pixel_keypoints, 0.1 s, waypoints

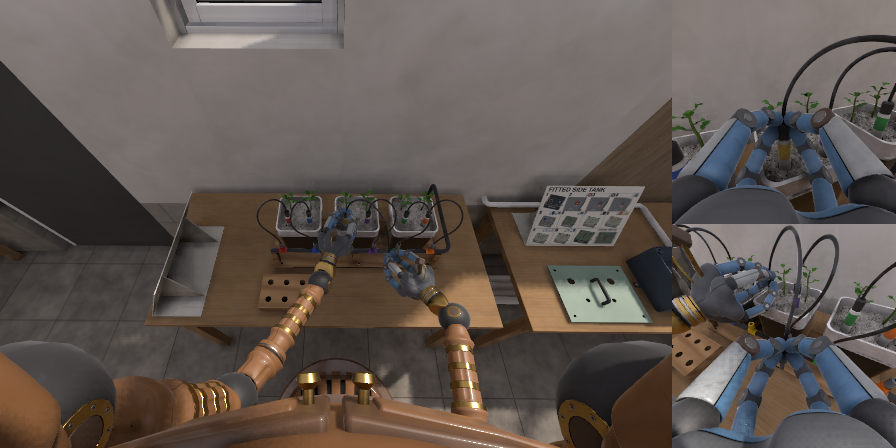R 190 116 969, -47 -50 72, 73 24 64, 5, tips 0 -9 177, 11 4 178, 2 16 175, -13 -4 174. L 38 -37 1055, 32 -83 46, 67 -14 -73, 15, tips 0 13 178, 14 -1 178, 3 -21 177, -20 4 176. Base. Head 0 57. Camera 1116, 0 -54 -84

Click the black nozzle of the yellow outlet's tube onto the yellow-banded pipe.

R576581500552547504554548497t500525482i464497469m498468477r529504477 L499527502511487509507488500t500489493i483501488m497516491r514496492 B500500500 E498500
